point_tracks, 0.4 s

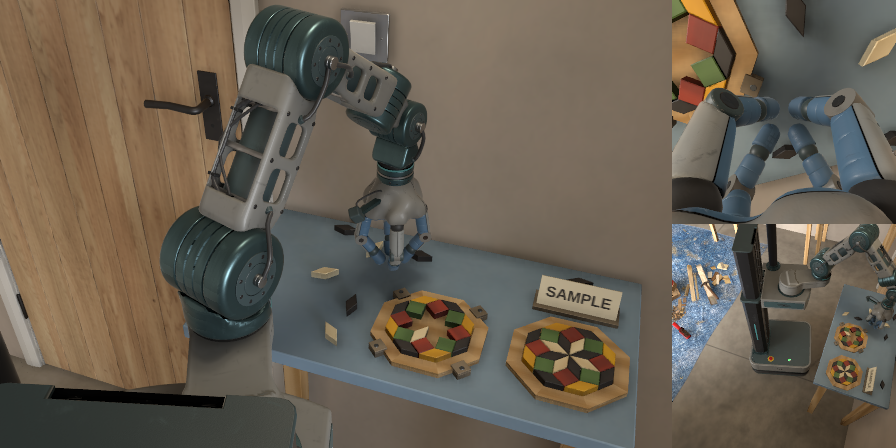R 97 53 1227, 1 82 58, -5 -58 82, 20, tips 0 -19 157, 19 0 158, 0 19 157, -20 0 157. Base. Camera 1626, -1 -81 -58
0: (393.2, 195.9, 1.158)
1: (392.1, 260.6, 1.211)
2: (389.5, 246.7, 1.243)
3: (0.000, -0.019, 0.157)
4: (0.019, 0.000, 0.158)
5: (0.000, 0.019, 0.157)
6: (-0.020, 0.000, 0.157)
base: (0.000, 0.000, 0.000)

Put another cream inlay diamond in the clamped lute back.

0: (378.2, 171.2, 1.224)
1: (378.0, 233.4, 1.278)
2: (375.6, 220.7, 1.310)
4: (0.020, 0.000, 0.158)
5: (0.000, 0.020, 0.157)
